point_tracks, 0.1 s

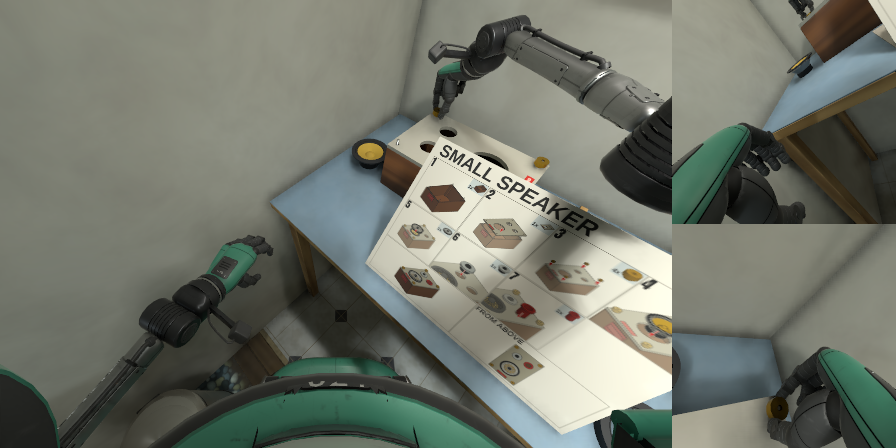R 268 -301 654, 2 56 83, -8 -82 56, 11, tips 13 26 124, 16 61 126, 6 44 69, -10 41 62, -22 41 56. L -172 94 581, 15 19 97, -34 93 -13, 46, tips 15 -17 124, 21 -77 125, 4 -77 125, -13 -77 121, -27 -79 109. Base. Head 0 50. Camera 527, -1 -56 -83
0: (455.1, 57.1, 0.555)
1: (439.5, 111.5, 0.646)
2: (435.8, 104.7, 0.663)
3: (0.013, 0.026, 0.124)
4: (0.016, 0.061, 0.126)
5: (0.006, 0.044, 0.069)
6: (-0.010, 0.041, 0.062)
7: (-0.022, 0.041, 0.056)
10: (232.2, 261.4, 0.464)
11: (255.3, 277.0, 0.577)
12: (266.1, 250.1, 0.585)
13: (0.015, -0.017, 0.124)
14: (0.021, -0.077, 0.125)
15: (0.004, -0.077, 0.125)
16: (-0.013, -0.077, 0.121)
17: (-0.027, -0.079, 0.109)
base: (0.000, 0.000, 0.000)
head: (-0.002, 0.872)

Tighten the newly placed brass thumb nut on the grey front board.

0: (454.8, 57.2, 0.555)
1: (439.6, 112.2, 0.644)
2: (435.2, 104.3, 0.664)
3: (0.015, 0.022, 0.124)
4: (0.015, 0.066, 0.126)
10: (232.2, 261.6, 0.465)
11: (255.3, 277.1, 0.577)
12: (266.1, 250.2, 0.585)
14: (0.021, -0.078, 0.126)
15: (0.004, -0.078, 0.125)
17: (-0.028, -0.079, 0.109)
